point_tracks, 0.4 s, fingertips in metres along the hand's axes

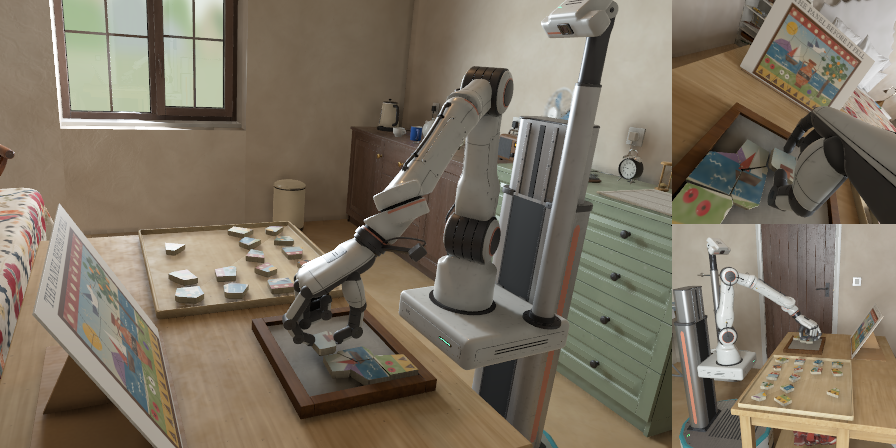R -24 217 965, -8 96 25, -95 0 -32, 20, tips 24 38 155, 24 93 157, 9 64 89, -15 61 79, -31 60 72. Base. Camera 529, 7 -95 -30
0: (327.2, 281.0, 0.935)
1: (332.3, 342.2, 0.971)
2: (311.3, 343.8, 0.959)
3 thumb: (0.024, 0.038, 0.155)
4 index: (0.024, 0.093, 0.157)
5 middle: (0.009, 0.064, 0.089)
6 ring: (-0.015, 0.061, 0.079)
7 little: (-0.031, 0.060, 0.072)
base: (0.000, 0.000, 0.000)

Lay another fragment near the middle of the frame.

0: (328.7, 286.8, 0.939)
1: (329.7, 348.0, 0.973)
2: (316.7, 349.0, 0.965)
3 thumb: (0.025, 0.049, 0.151)
4 index: (0.026, 0.082, 0.152)
6 ring: (-0.015, 0.062, 0.079)
7 little: (-0.031, 0.059, 0.072)
